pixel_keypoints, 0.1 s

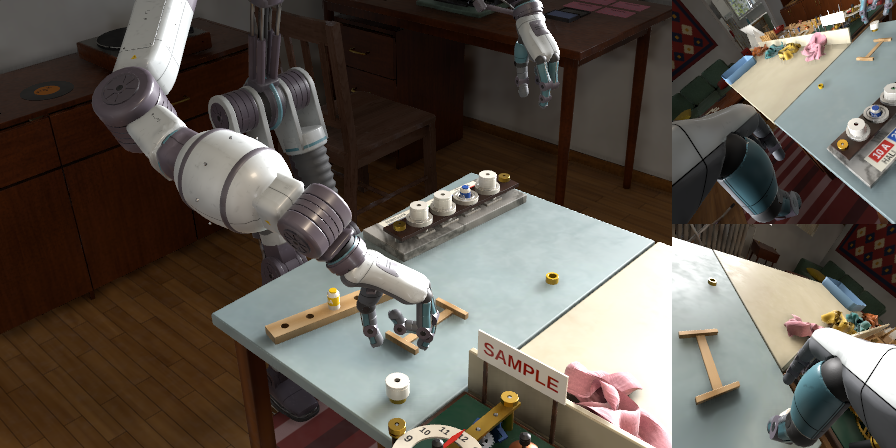R 101 179 1280, 6 86 51, 98 3 -18, 33, tips 21 21 153, 21 94 155, 9 54 93. L 438 -287 1804, 5 86 50, -39 -45 81, 32, tips 21 -21 153, 22 -94 154, 9 -54 92. Base. Camera 1673, -6 -86 -51

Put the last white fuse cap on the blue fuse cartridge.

R559602478545695477575698479t500500500i500500500m500500500 L699227500687299502703313499t500500500i500499500m500500499 B500500500
